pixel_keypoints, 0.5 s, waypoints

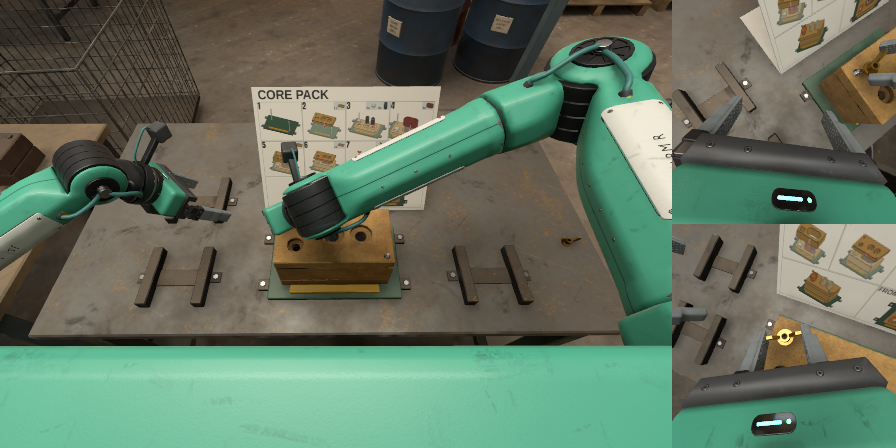R -95 -26 615, -32 -1 95, 86 -43 28, 45. L -263 -51 624, 40 10 91, 72 59 -38, 110. Base. Head 0 57. Camera 671, 0 -54 -84

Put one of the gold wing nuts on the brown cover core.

R461478523436488521461472516 B500500500 E500500
